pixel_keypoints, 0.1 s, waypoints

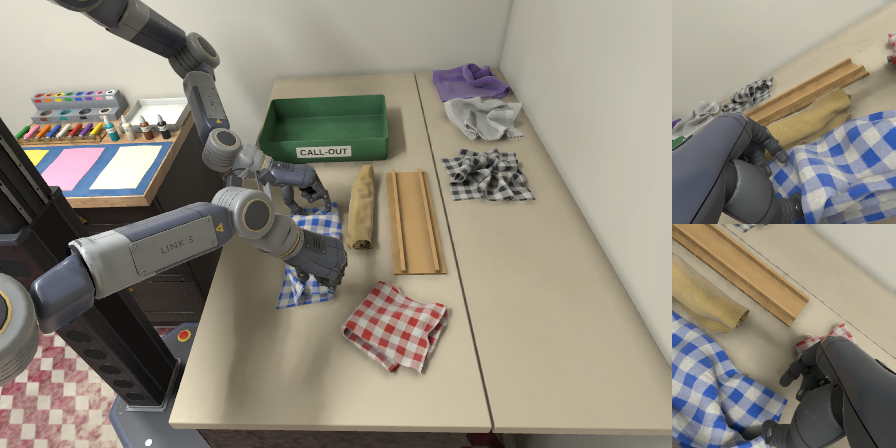R -28 92 754, -5 61 79, 99 -5 10, 24, tips 15 19 124, 15 74 125, 6 43 75, -10 40 66, -21 39 60. L -45 -28 921, 41 74 52, -91 34 23, 21, tips 15 -22 124, 15 -74 126, 7 -43 74, -10 -40 66, -22 -39 59. Base. Camera 641, -7 -72 -70

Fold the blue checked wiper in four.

R485516499473575500494573499t500500500i500500500m500501500r500500500l500500499 L449416503466486504485476502t499505501m500500500r500500500l500500500 B500500500
